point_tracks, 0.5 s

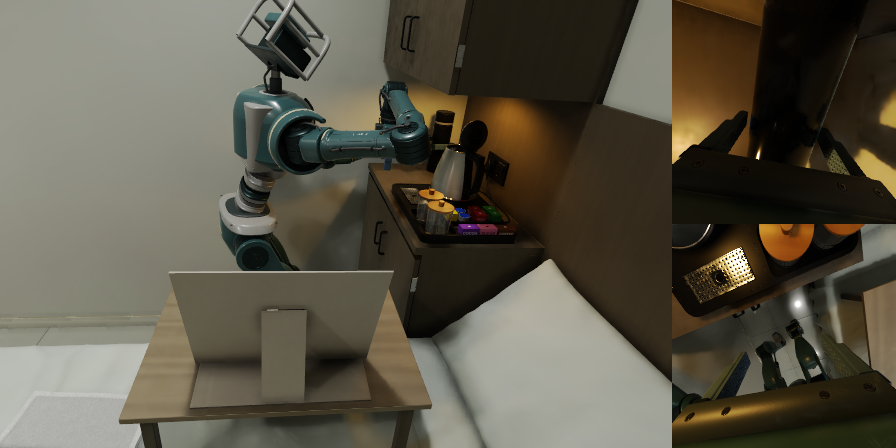R 158 -200 1303, -7 89 45, -3 45 -89, 100. L 451 -349 1775, 96 -6 28, -27 -47 84, 97. Base. Camera 1494, 7 -89 -45
0: (389.8, 121.6, 1.249)
1: (383.4, 154.0, 1.356)
2: (386.5, 165.9, 1.249)
10: (414.5, 141.9, 1.741)
11: (433.3, 137.8, 1.824)
12: (446.6, 146.0, 1.725)
base: (0.000, 0.000, 0.000)

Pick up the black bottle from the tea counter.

0: (389.8, 121.6, 1.249)
1: (383.4, 154.0, 1.356)
2: (386.5, 165.8, 1.249)
10: (416.8, 141.9, 1.744)
11: (437.0, 138.8, 1.815)
12: (447.1, 144.8, 1.741)
